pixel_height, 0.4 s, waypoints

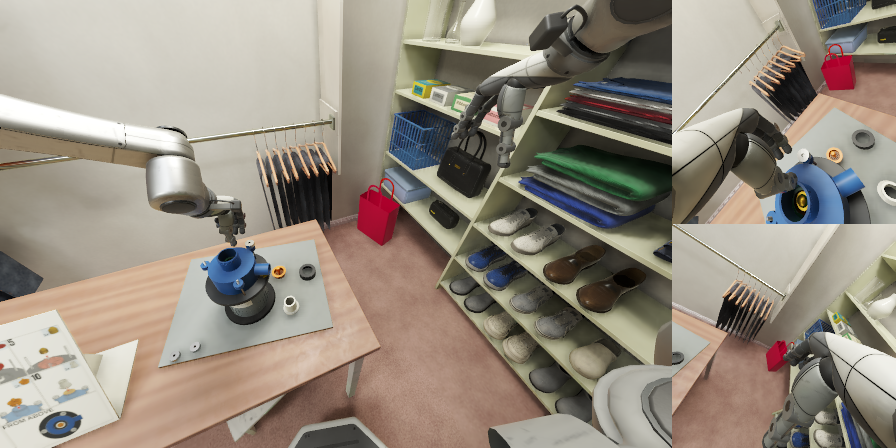R 261 172 399, 0 100 0, -13 0 99, 104, tips 9 -10 133, 25 112 135, 7 113 135, -11 113 131. L -263 421 411, -2 100 -7, 7 -7 -100, 28, tips 15 -29 134, 25 -73 135, 7 -73 136, -11 -43 71. Base. Camera 700, 0 68 73, 100 0 0

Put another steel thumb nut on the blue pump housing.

R477144527500500500500 L219244279501448500501t500501500i500500500m500500500r500500500 B500500500
